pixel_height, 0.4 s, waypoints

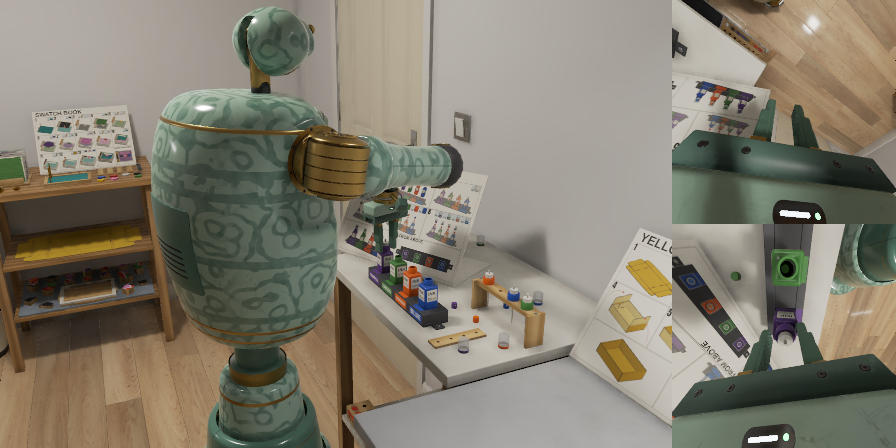R 113 590 1501, 0 100 -2, -80 -1 -60, 35. L -75 514 1732, 1 100 -1, -70 1 72, 24. Base. Camera 691, -1 33 94, 100 3 0

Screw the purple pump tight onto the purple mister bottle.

R385245101500411501500 L314193177 B500500500
